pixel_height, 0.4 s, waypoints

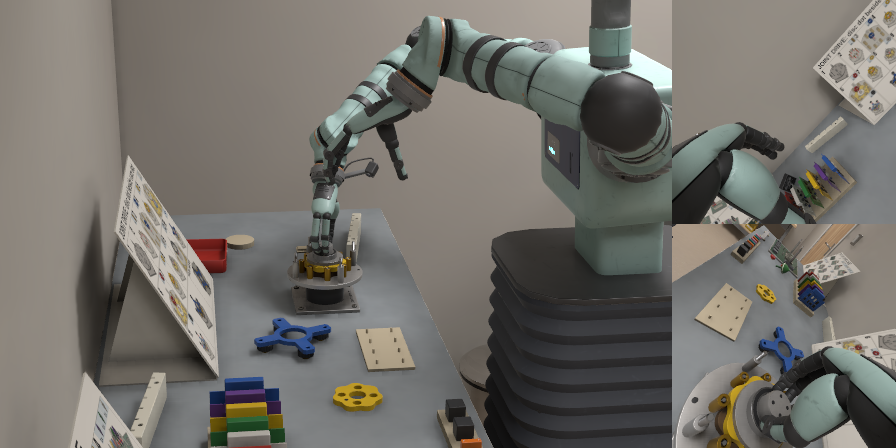R -16 744 1954, 0 100 0, -28 0 -96, 24, tips 13 22 104, 18 58 105, 3 58 105. L 43 455 1465, 0 100 0, 99 0 11, 81, tips 13 10 103, 18 -89 104, 3 -90 105. Base. Camera 859, 0 34 94, 100 0 0

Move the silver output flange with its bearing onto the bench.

R325233137500500500485t501508498i499493498m500496499 L366173404 B500500500
